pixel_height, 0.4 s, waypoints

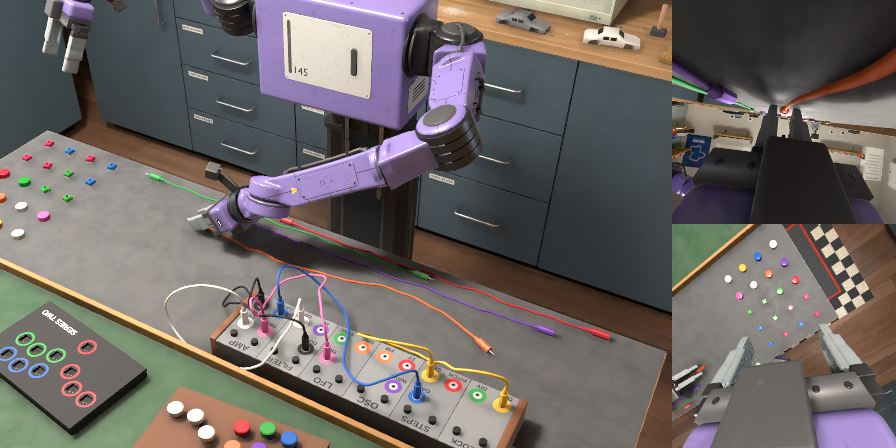R -554 724 1462, -34 90 -26, -60 0 80, 94. L -265 954 1225, -71 57 42, -51 -1 -86, 20. Base. Camera 972, 0 62 79, 100 0 0

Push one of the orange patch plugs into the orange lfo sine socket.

R060056248 L200219018500500500480 B500500500
